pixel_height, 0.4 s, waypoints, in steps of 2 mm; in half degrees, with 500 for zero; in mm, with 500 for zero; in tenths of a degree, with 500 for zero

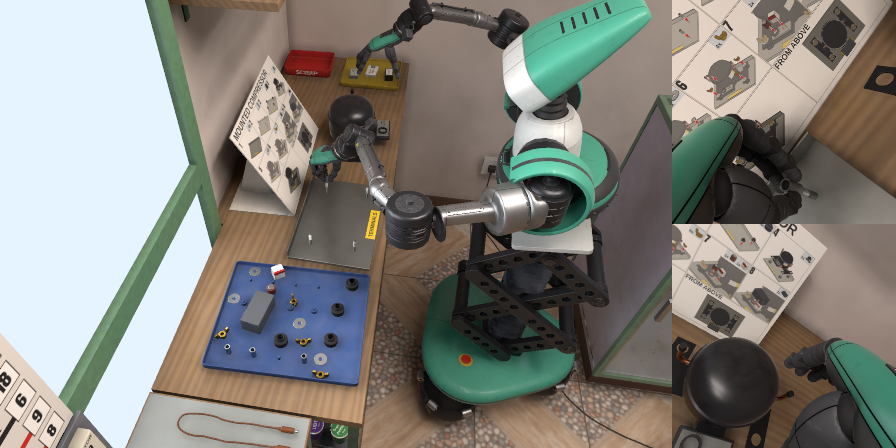R 130 807 1392, 0 100 0, -97 1 26, 96, tips 15 -12 123, 21 106 124, 4 106 125, -13 107 122, -28 104 102. L -24 975 1108, -1 100 0, 84 1 -54, 4, tips 14 -36 124, 24 -56 126, 6 -54 125, -10 -42 59, -21 -41 54. Base. Camera 1848, 0 73 69, 100 0 0

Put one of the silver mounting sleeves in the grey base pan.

R378071521t500500500i500500500m500500500r500500500l500500500 L326177434500500500496t500495499i499504499m501502499r500500499l500500500
